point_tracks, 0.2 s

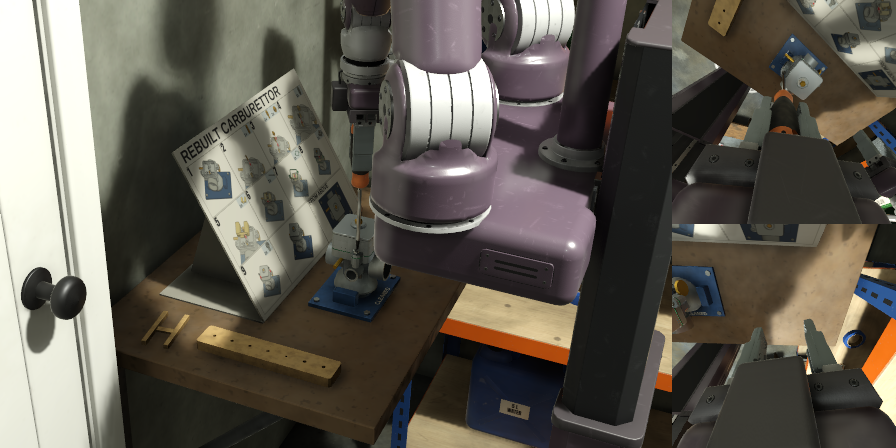R 120 -130 1659, -3 88 47, 18 -46 87, 50. L 36 -100 1399, -3 88 47, -8 -48 88, 32. Base. Camera 852, 3 -88 -48
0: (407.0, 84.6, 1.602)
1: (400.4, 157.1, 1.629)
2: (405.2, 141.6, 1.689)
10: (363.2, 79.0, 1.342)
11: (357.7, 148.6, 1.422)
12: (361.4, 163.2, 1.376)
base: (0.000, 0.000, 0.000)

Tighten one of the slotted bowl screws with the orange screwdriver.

0: (407.1, 84.5, 1.602)
1: (400.5, 157.1, 1.629)
2: (405.2, 141.6, 1.689)
10: (362.4, 79.7, 1.344)
11: (356.8, 150.6, 1.419)
12: (361.1, 162.5, 1.381)
